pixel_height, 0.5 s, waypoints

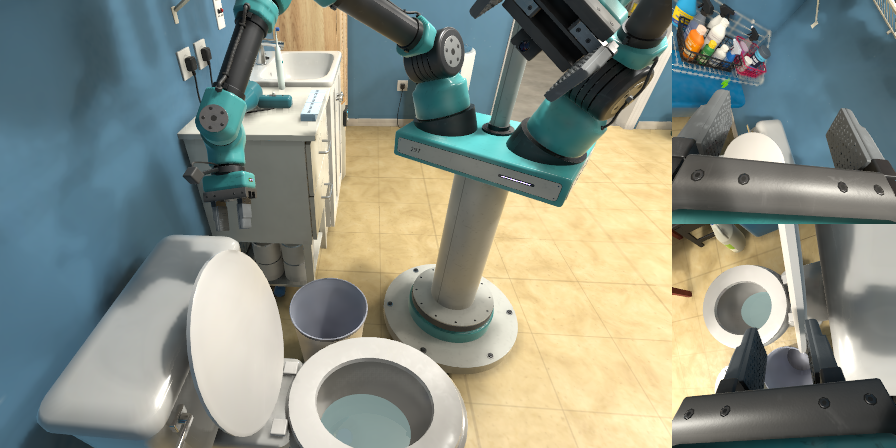R -224 451 591, 8 79 -61, -98 18 10, 40. L 174 69 359, -68 18 -71, -65 -60 47, 94. Camera 868, -1 61 79, 100 2 0

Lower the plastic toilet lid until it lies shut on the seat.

R225249379501498495500 L530037799
